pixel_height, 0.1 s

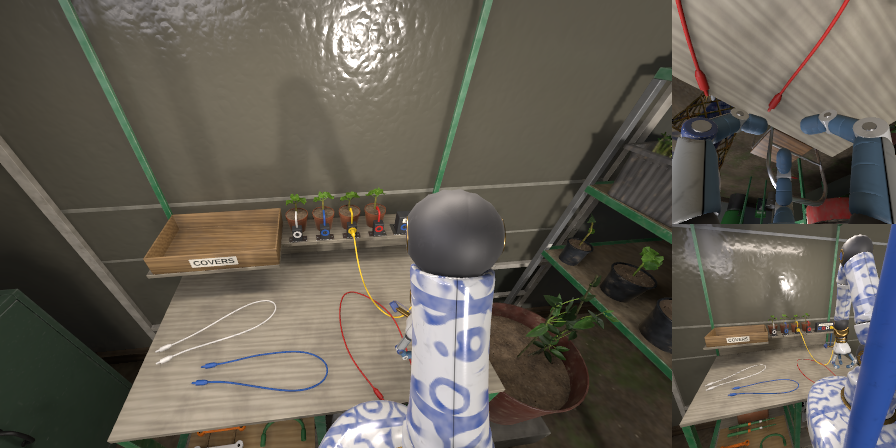R 229 703 333, 11 99 -12, 97 -8 22, 40, tips 0 -28 132, 24 14 133, -24 14 133. Base. Camera 795, 0 62 79, 100 0 0

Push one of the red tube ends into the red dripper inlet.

R418360068501505500499t500500500i500499500m500500500 B500500500
